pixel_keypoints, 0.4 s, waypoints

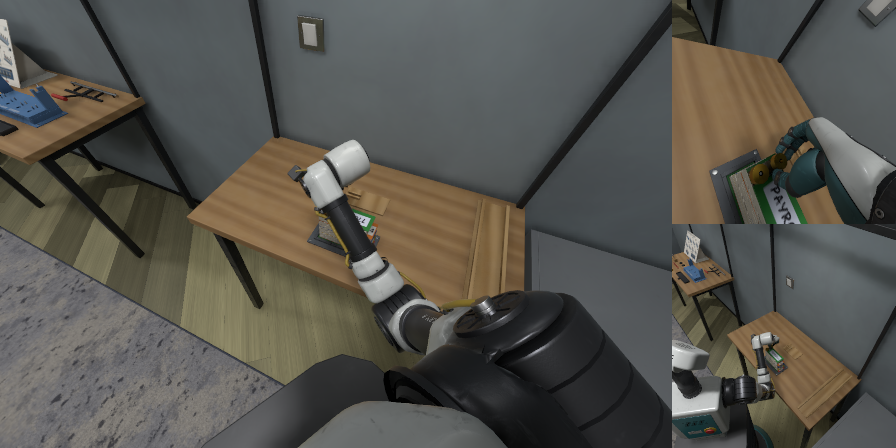R -13 -69 733, -1 64 77, -18 -76 63, 20, tips 13 29 124, 24 65 125, 6 63 124, -10 40 60, -22 40 54. Base. Head -34 49. Camera 660, 1 -64 -77

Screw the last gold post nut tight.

R494407501502465507487454497t501496500i500502500m500503500r500500502l501500502 B500500501 E500500
